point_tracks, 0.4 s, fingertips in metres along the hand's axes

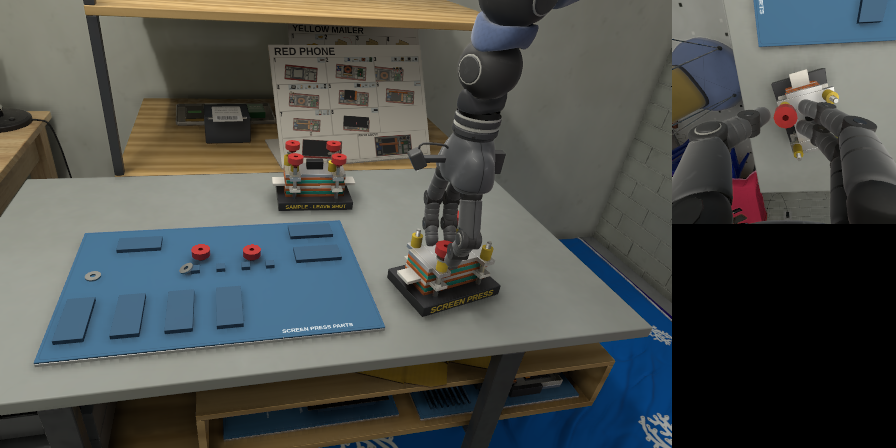R 170 30 736, -8 85 52, -11 -53 84, 35, tips 0 -30 177, 15 28 178, -15 28 178. Base. Camera 522, 7 -85 -52
0: (463.7, 171.5, 0.673)
1: (452.4, 253.5, 0.713)
2: (441.3, 233.1, 0.759)
3 thumb: (0.000, -0.030, 0.177)
4 index: (0.015, 0.028, 0.178)
5 middle: (-0.015, 0.028, 0.178)
base: (0.000, 0.000, 0.000)

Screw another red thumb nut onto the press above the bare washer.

0: (463.5, 171.7, 0.674)
1: (450.6, 251.0, 0.719)
2: (442.6, 235.8, 0.754)
3 thumb: (0.000, -0.022, 0.177)
4 index: (0.015, 0.019, 0.178)
5 middle: (-0.015, 0.020, 0.178)
